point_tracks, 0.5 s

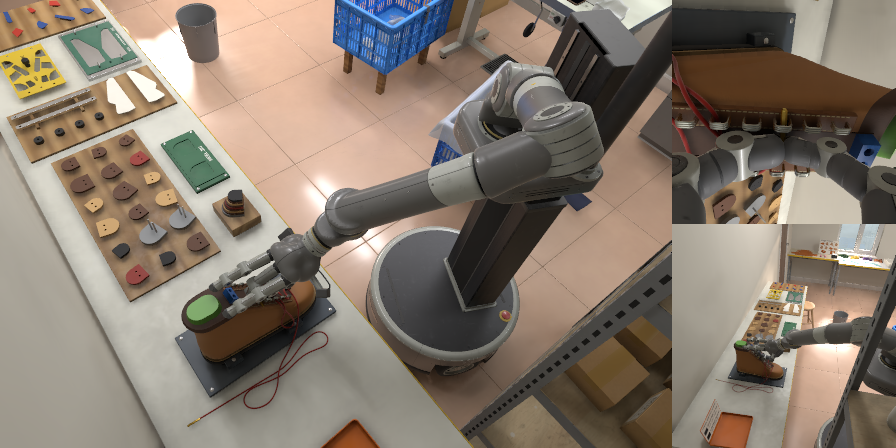R -171 152 1047, -70 61 36, -48 -4 -88, 0, tips 0 -11 159, 30 106 171, 0 8 161, -30 106 170. Base. Camera 1128, 5 -57 -82
0: (293.3, 260.7, 1.004)
1: (258.7, 293.0, 1.056)
2: (252.9, 293.8, 1.038)
3: (0.000, -0.011, 0.159)
4: (0.030, 0.106, 0.171)
5: (0.000, 0.008, 0.161)
6: (-0.030, 0.106, 0.170)
base: (0.000, 0.000, 0.000)

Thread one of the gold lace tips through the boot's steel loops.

0: (292.5, 257.5, 1.013)
1: (259.3, 294.9, 1.054)
2: (254.0, 295.7, 1.036)
3: (0.000, -0.009, 0.158)
4: (0.030, 0.105, 0.171)
5: (0.000, 0.002, 0.158)
